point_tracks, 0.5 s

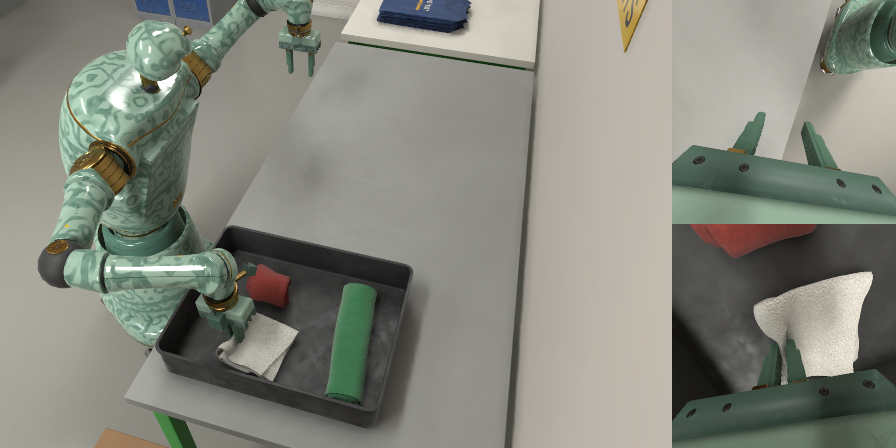R -216 241 1191, 9 73 68, 93 19 -32, 9. L -103 -455 1626, -2 69 72, -96 -20 17, 51. Base. Camera 1063, 1 -69 -72
0: (222.4, 299.2, 1.110)
1: (229.4, 332.5, 1.196)
2: (240.9, 335.9, 1.187)
10: (298.7, 30.9, 1.539)
11: (288.6, 67.4, 1.632)
12: (311.5, 71.1, 1.620)
base: (0.000, 0.000, 0.000)

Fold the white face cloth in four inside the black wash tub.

0: (219.5, 276.4, 1.054)
1: (232.9, 314.5, 1.137)
2: (243.7, 316.2, 1.128)
10: (298.8, 30.8, 1.539)
11: (288.6, 67.3, 1.632)
12: (311.6, 71.0, 1.620)
